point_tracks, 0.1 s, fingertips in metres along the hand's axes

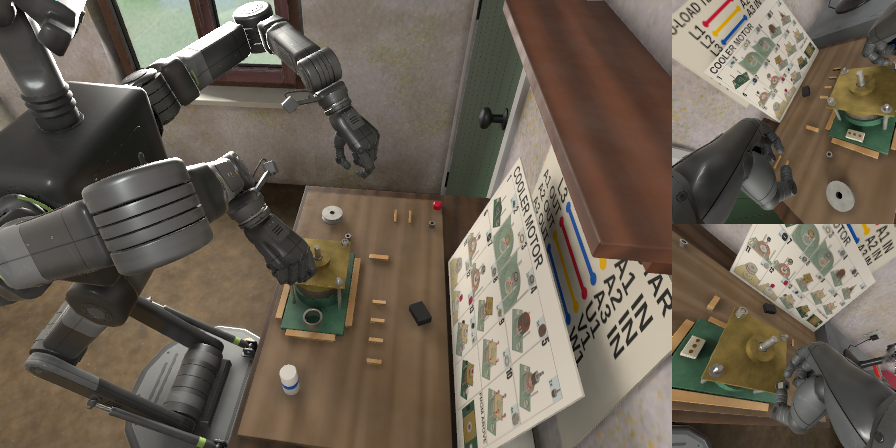R -87 101 812, -3 79 62, 89 30 -34, 9, tips 18 30 106, 17 65 108, 6 44 74, -10 41 65, -21 39 60. L 39 -111 934, 3 71 70, -73 -47 51, 9, tips 17 -30 106, 18 -64 108, 6 -43 74, -10 -40 66, -22 -39 60. Base. Camera 744, -3 -71 -70
0: (286.2, 226.6, 0.738)
1: (282.3, 273.9, 0.817)
2: (295.5, 279.1, 0.807)
3 thumb: (0.018, 0.030, 0.106)
4 index: (0.017, 0.065, 0.108)
5 middle: (0.006, 0.044, 0.074)
6 ring: (-0.010, 0.041, 0.065)
7 little: (-0.021, 0.039, 0.060)
10: (352.9, 123.6, 0.850)
11: (348.1, 169.3, 0.941)
12: (358.1, 174.7, 0.927)
13 thumb: (0.017, -0.030, 0.106)
14 index: (0.018, -0.064, 0.108)
15 middle: (0.006, -0.043, 0.074)
16 ring: (-0.010, -0.040, 0.066)
17 little: (-0.022, -0.039, 0.060)
base: (0.000, 0.000, 0.000)

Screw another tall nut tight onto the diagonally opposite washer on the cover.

0: (283.4, 226.5, 0.739)
1: (282.5, 277.1, 0.811)
2: (297.6, 276.2, 0.812)
4 index: (0.017, 0.064, 0.108)
6 ring: (-0.010, 0.041, 0.066)
7 little: (-0.021, 0.039, 0.059)
10: (353.1, 123.9, 0.850)
11: (348.2, 169.5, 0.941)
12: (358.3, 175.0, 0.927)
14 index: (0.018, -0.065, 0.109)
17 little: (-0.021, -0.039, 0.059)
